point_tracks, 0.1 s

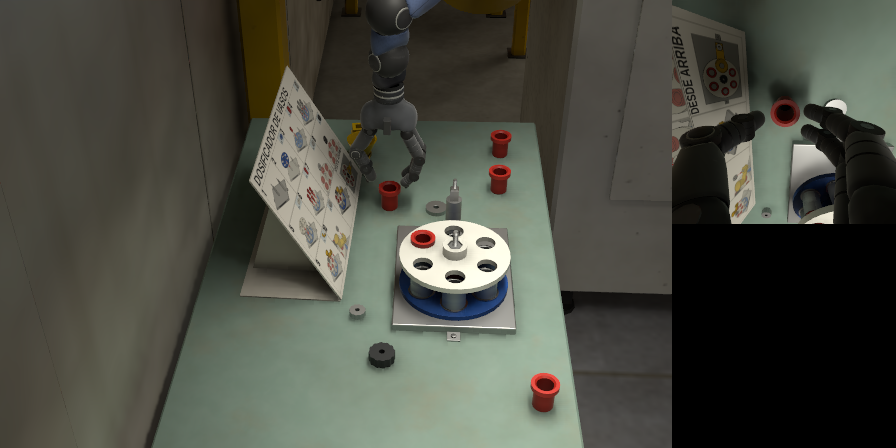R 108 -104 1977, 3 80 60, 99 4 -11, 49, tips 0 -37 176, 15 35 178, -15 35 178. Base. Camera 2009, -3 -80 -60
0: (387.8, 121.8, 1.905)
1: (370.9, 171.8, 1.981)
2: (404.7, 173.1, 1.973)
3: (0.000, -0.037, 0.176)
4: (0.015, 0.035, 0.178)
5: (-0.015, 0.035, 0.178)
base: (0.000, 0.000, 0.000)

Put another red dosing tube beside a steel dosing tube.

0: (387.9, 124.9, 1.909)
1: (370.6, 174.7, 1.984)
2: (405.2, 176.0, 1.976)
3: (0.000, -0.038, 0.176)
4: (0.015, 0.037, 0.178)
5: (-0.015, 0.037, 0.178)
